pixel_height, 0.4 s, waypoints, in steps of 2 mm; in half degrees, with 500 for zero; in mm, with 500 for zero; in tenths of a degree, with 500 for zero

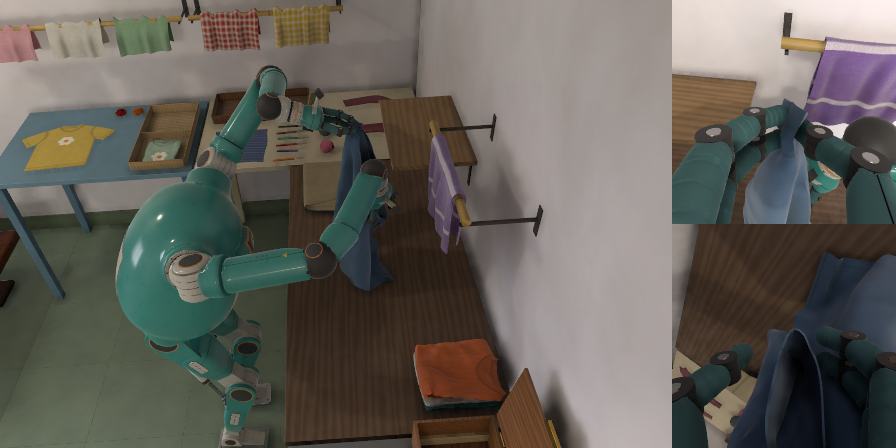R 91 1125 1291, 13 93 34, -71 33 -62, 51, tips 0 -34 146, 12 34 147, -12 34 147. L 5 839 1332, 94 34 3, 5 -4 -100, 1, tips 0 14 145, 12 -4 146, -12 -4 146. Base. Camera 2170, -3 67 74, 100 5 0

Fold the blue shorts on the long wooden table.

R382212523500500500485t500508500i500491500m500492500 L351126666500500500499t500479490i500516492m500516492 B500500500
